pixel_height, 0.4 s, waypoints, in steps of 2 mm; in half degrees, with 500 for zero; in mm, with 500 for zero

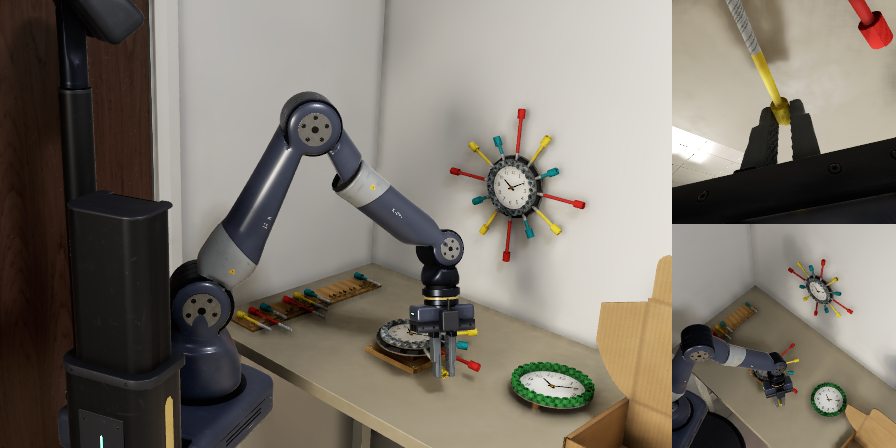R 226 751 1435, 7 95 -30, 97 1 25, 14. Camera 1607, 1 31 95, 100 -4 0

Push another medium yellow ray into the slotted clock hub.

R442372425500500500495
